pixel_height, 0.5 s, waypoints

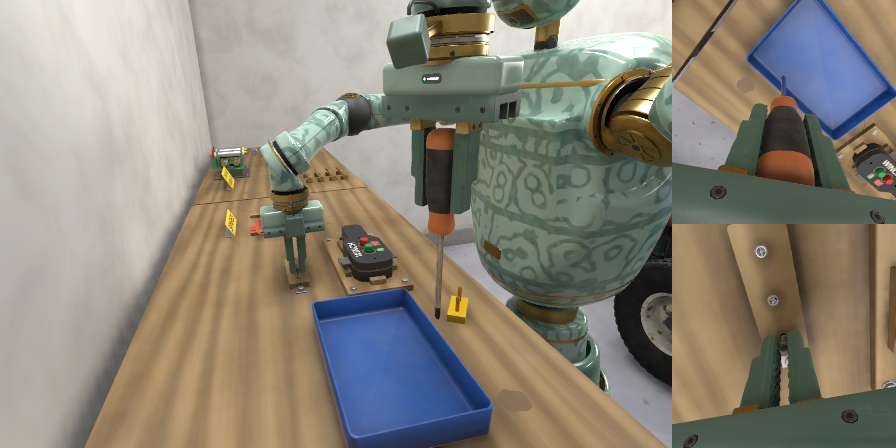R -90 337 670, 1 100 -1, 97 -1 22, 8. L 97 112 358, 1 100 0, -69 0 73, 29. Base. Camera 375, -2 35 93, 100 5 0

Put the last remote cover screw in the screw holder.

R297270027500500500497 L441194264500500500471 B500500500
